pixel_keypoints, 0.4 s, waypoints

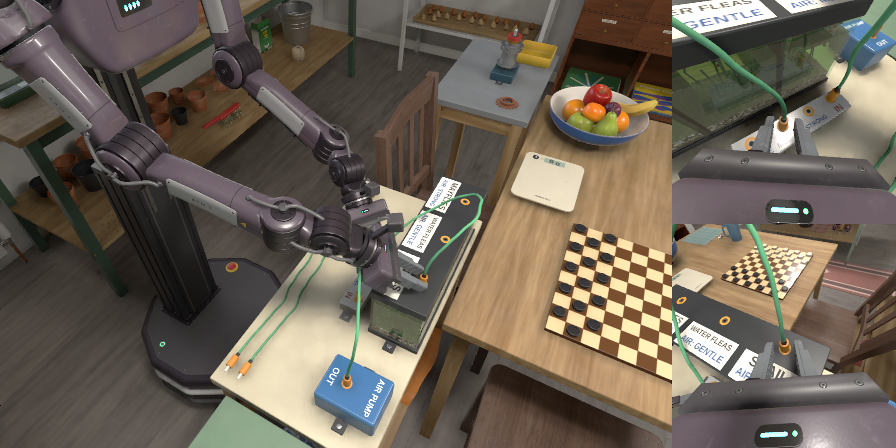R 150 98 829, 77 42 48, 3 73 -68, 28. L 93 74 1014, 33 94 -2, -91 31 -29, 28. Base. Camera 835, -1 -69 -73

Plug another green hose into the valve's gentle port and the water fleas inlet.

R522421400560480419557511416 L524434436527516480545503482 B500500500
